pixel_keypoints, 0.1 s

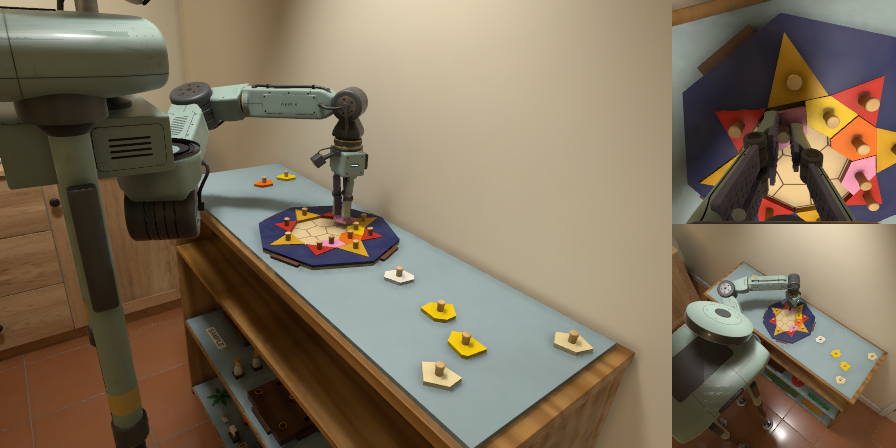R 19 -36 1065, -4 91 41, 39 39 -83, 11. Base. Camera 457, 5 -91 -41

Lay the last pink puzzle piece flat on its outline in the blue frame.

R510405501506475497509480505 B500500500
